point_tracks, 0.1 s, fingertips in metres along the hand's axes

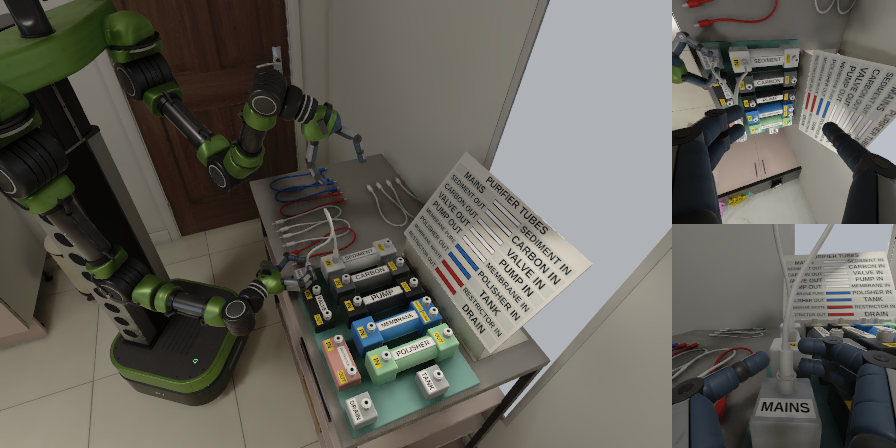R -72 112 1067, 91 -37 20, 40 59 -71, 27, tips 0 -23 130, 12 22 130, -12 22 130. L 12 -133 900, 41 76 50, 89 -45 -4, 86, tips 0 52 146, 12 -51 146, -12 -51 147. Base. Camera 1757, 1 -72 -70
0: (268.7, 280.3, 1.042)
1: (306.2, 257.5, 1.083)
2: (312.2, 268.7, 1.050)
3 thumb: (0.000, -0.023, 0.130)
4 index: (0.012, 0.022, 0.130)
5 middle: (-0.012, 0.022, 0.130)
10: (318.4, 120.8, 0.839)
11: (360.4, 156.2, 0.898)
12: (320.1, 176.8, 0.902)
13 thumb: (0.000, 0.052, 0.146)
14 index: (0.012, -0.051, 0.146)
15 middle: (-0.012, -0.051, 0.147)
base: (0.000, 0.000, 0.000)

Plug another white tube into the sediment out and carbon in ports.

0: (258.9, 282.9, 1.032)
1: (297.1, 259.7, 1.073)
2: (302.8, 271.0, 1.040)
3 thumb: (0.000, -0.023, 0.129)
4 index: (0.012, 0.021, 0.130)
5 middle: (-0.012, 0.021, 0.130)
10: (318.0, 120.7, 0.839)
11: (360.0, 156.1, 0.898)
12: (319.7, 176.7, 0.902)
